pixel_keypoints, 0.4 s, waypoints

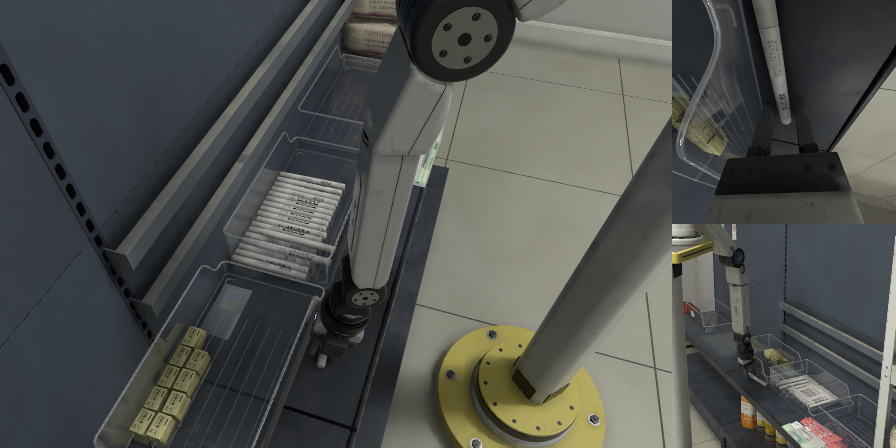R -17 193 763, -27 65 71, 95 30 9, 24. Camera 719, 1 -66 -75

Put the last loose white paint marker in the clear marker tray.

R510624500482682501495688498
